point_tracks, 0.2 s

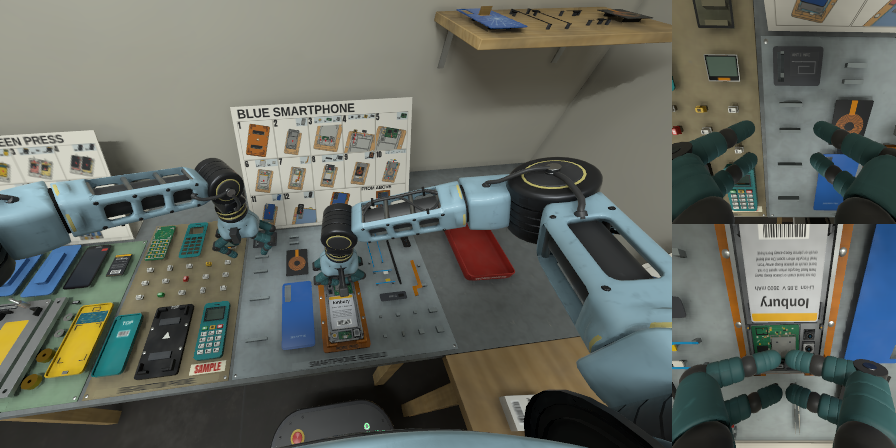R 6 137 637, 0 59 81, -99 10 -7, 3, tips 19 -10 107, 19 9 107, -19 9 107, -19 -9 107. L -214 62 631, 0 64 77, 99 -10 8, 54, tips 19 35 118, 19 -35 118, -19 -35 118, -19 35 118. Base. Head -8 50. Camera 599, 0 -64 -77
0: (338.0, 253.6, 0.541)
1: (341.9, 276.6, 0.638)
2: (333.0, 277.6, 0.636)
3: (0.019, -0.010, 0.107)
4: (0.019, 0.009, 0.107)
5: (-0.019, 0.009, 0.107)
6: (-0.019, -0.009, 0.107)
10: (235.0, 216.4, 0.539)
11: (264.7, 246.3, 0.634)
12: (234.6, 249.4, 0.628)
13: (0.019, 0.035, 0.118)
14: (0.019, -0.035, 0.118)
15: (-0.019, -0.035, 0.118)
16: (-0.019, 0.035, 0.118)
base: (0.000, 0.000, 0.000)
head: (-0.131, 0.872)

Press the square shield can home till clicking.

0: (338.4, 255.5, 0.541)
1: (341.4, 277.2, 0.640)
2: (333.5, 278.1, 0.639)
3: (0.019, -0.009, 0.108)
4: (0.019, 0.008, 0.108)
5: (-0.019, 0.008, 0.107)
10: (235.0, 216.4, 0.539)
11: (264.6, 246.3, 0.634)
12: (234.6, 249.3, 0.628)
